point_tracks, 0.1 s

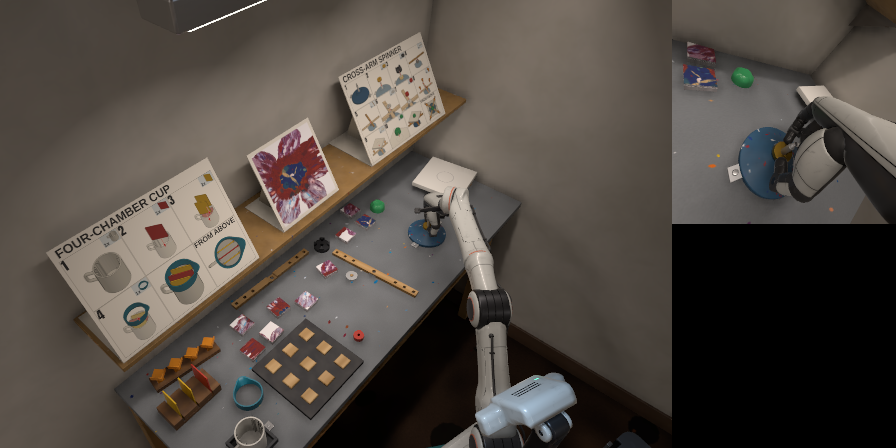R 341 10 1943, -3 70 72, -6 -72 69, 16, tips 24 41 155, 24 91 156, 9 64 89, -14 61 79, -31 60 72. Base. Camera 2202, 0 -71 -70
0: (432.9, 202.2, 1.857)
1: (428.6, 229.4, 1.931)
2: (426.8, 222.4, 1.955)
3: (0.024, 0.041, 0.155)
4: (0.024, 0.091, 0.156)
5: (0.009, 0.064, 0.089)
6: (-0.014, 0.061, 0.079)
7: (-0.031, 0.060, 0.072)
base: (0.000, 0.000, 0.000)

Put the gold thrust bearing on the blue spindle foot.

0: (432.8, 202.5, 1.858)
1: (428.4, 229.3, 1.933)
2: (426.8, 223.0, 1.955)
3: (0.024, 0.042, 0.155)
4: (0.024, 0.090, 0.156)
6: (-0.015, 0.062, 0.079)
